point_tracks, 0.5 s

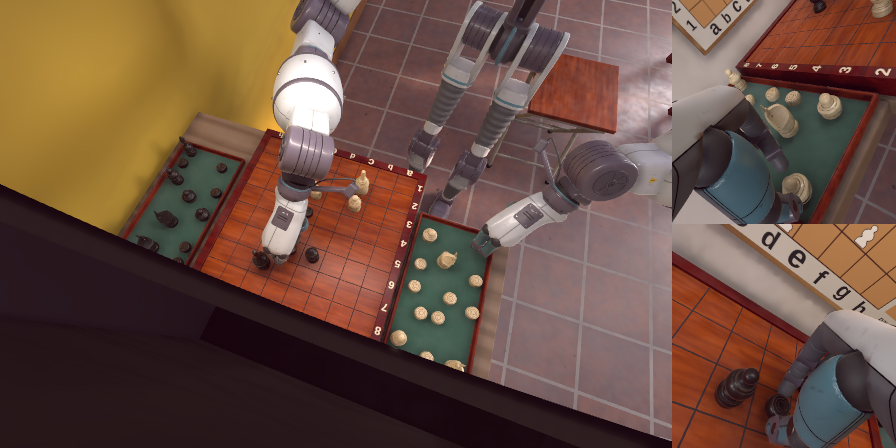R -108 53 732, -7 33 94, -49 81 -32, 12, tips 22 36 153, 24 80 155, 9 55 85. L 349 37 739, 1 38 93, 82 -54 21, 15, tips 21 -34 154, 23 -83 154, 9 -54 93. Base. Camera 754, -1 -38 -93
0: (283.9, 230.0, 0.619)
1: (291.7, 240.5, 0.737)
2: (284.3, 251.9, 0.727)
3: (0.022, 0.036, 0.153)
4: (0.024, 0.080, 0.155)
5: (0.009, 0.055, 0.085)
10: (511.5, 219.1, 0.628)
11: (490.9, 235.1, 0.743)
12: (480.2, 243.3, 0.735)
13: (0.021, -0.034, 0.154)
14: (0.023, -0.083, 0.154)
15: (0.009, -0.054, 0.093)
base: (0.000, 0.000, 0.000)

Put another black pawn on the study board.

0: (284.5, 230.9, 0.625)
1: (290.8, 243.2, 0.741)
2: (286.1, 250.4, 0.734)
3: (0.022, 0.039, 0.152)
4: (0.023, 0.078, 0.154)
5: (0.009, 0.054, 0.085)
10: (509.4, 220.6, 0.637)
11: (489.2, 236.5, 0.751)
12: (478.6, 244.6, 0.744)
13: (0.021, -0.033, 0.153)
